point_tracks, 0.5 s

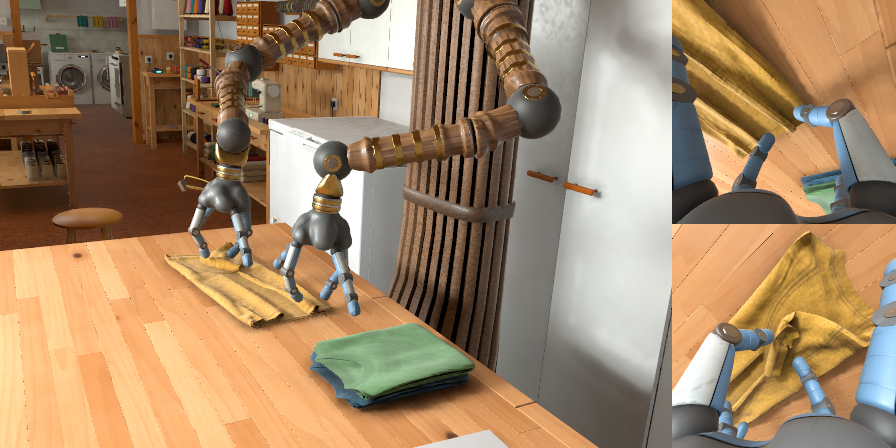R -284 66 1638, -16 97 20, 81 1 59, 46, tips 0 -33 179, 146 0 158, 0 33 179, -146 0 158. L -50 145 1422, -16 97 20, 80 1 60, 46, tips 0 33 179, 146 0 157, 0 -33 179, -145 0 158. Base. Camera 1440, 3 -96 -28
0: (224.2, 201.8, 1.614)
1: (205.5, 250.2, 1.618)
2: (230.3, 249.8, 1.657)
3: (0.000, -0.033, 0.179)
4: (0.146, 0.000, 0.158)
5: (0.000, 0.033, 0.179)
6: (-0.146, 0.000, 0.158)
10: (320.1, 237.2, 1.397)
11: (324.1, 291.2, 1.441)
12: (298.2, 292.9, 1.402)
13: (0.000, 0.033, 0.179)
14: (0.146, 0.000, 0.157)
15: (0.000, -0.033, 0.179)
16: (-0.145, 0.000, 0.158)
base: (0.000, 0.000, 0.000)

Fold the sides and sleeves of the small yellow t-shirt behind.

0: (232.7, 204.4, 1.619)
1: (209.6, 251.1, 1.616)
2: (233.8, 253.3, 1.656)
4: (0.146, 0.000, 0.157)
6: (-0.146, 0.000, 0.157)
10: (321.3, 238.8, 1.406)
11: (319.6, 294.0, 1.443)
12: (294.2, 292.3, 1.402)
16: (-0.146, 0.000, 0.158)
